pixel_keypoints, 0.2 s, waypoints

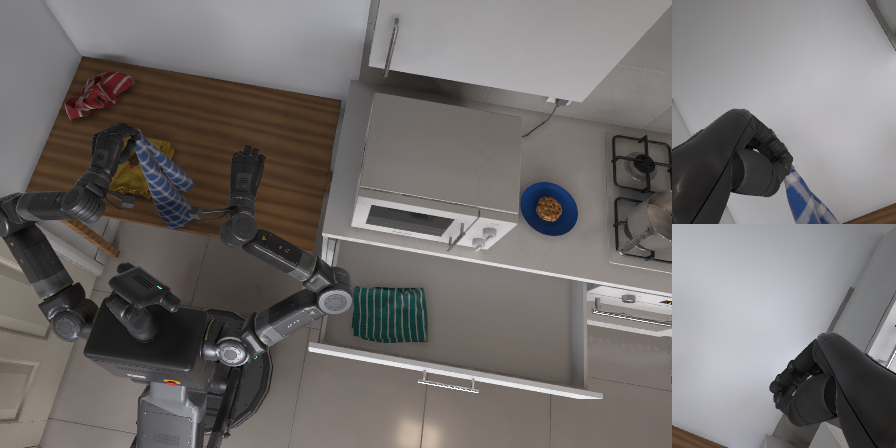R -238 -174 1240, -7 -51 86, 18 -85 -49, 0, tips 13 41 122, 22 48 125, 4 50 125, -13 51 122, -27 53 109. L -513 -221 1243, 25 -46 85, -10 86 50, 0, tips 15 -51 119, 17 -57 125, 3 -53 124, -12 -49 122, -27 -52 109. Base. Camera 2441, 5 -34 -94

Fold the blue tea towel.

Rt501501499i500502500m500499500r500500500l500500500 L270394500t505478487i503521491m502506497r500500500l500500500 B500500500
